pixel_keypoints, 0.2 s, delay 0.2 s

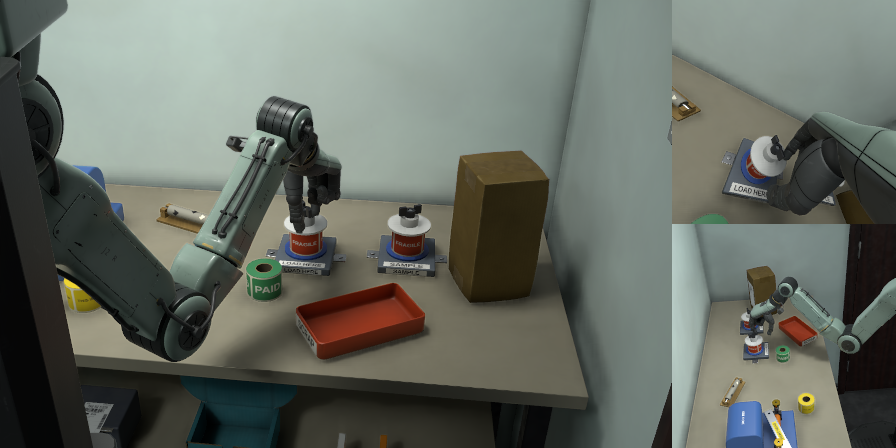R -52 -16 1354, -1 87 50, 39 -46 80, 28, tips 19 24 148, 19 89 150, 7 52 90, -13 48 79. Base. Camera 1668, 1 -87 -50

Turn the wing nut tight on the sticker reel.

R466399495461496497471481494t500501500i500495500m500500500r500501499 B500500500
